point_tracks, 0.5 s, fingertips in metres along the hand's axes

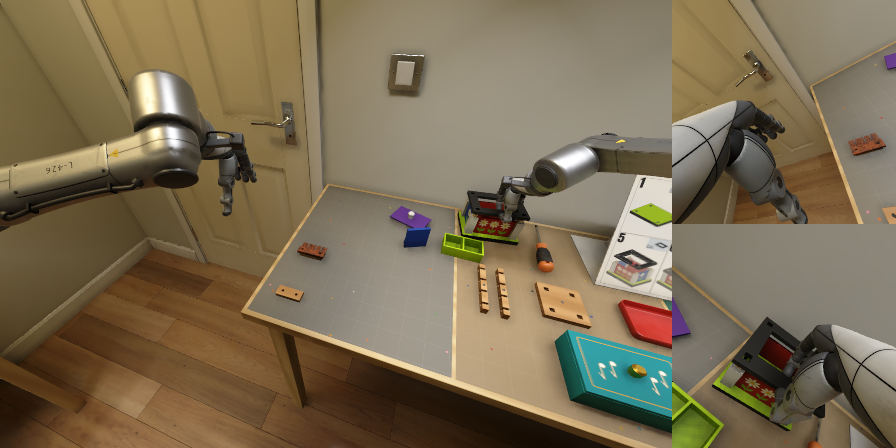R 457 -26 752, 0 76 66, 22 -64 74, 7, tips 17 35 122, 18 69 123, 7 48 68, -11 46 60. L -203 -68 575, 0 75 66, -7 65 -75, 104, tips 9 10 133, 25 -112 135, 7 -113 135, -11 -113 131. Camera 565, 0 -75 -66
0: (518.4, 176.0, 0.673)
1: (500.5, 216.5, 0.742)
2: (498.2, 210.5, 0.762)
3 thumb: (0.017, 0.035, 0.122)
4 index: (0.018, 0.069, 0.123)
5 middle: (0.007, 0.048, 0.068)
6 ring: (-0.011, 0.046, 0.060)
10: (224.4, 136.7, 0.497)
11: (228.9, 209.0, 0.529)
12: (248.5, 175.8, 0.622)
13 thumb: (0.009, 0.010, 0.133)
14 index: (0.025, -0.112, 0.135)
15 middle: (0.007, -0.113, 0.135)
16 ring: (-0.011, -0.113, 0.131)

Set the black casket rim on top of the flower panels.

0: (518.0, 176.1, 0.673)
1: (499.6, 215.8, 0.744)
2: (498.0, 211.4, 0.759)
3 thumb: (0.018, 0.049, 0.117)
4 index: (0.021, 0.055, 0.117)
6 ring: (-0.012, 0.046, 0.060)
10: (224.2, 136.7, 0.496)
11: (228.7, 209.0, 0.528)
12: (248.3, 175.9, 0.621)
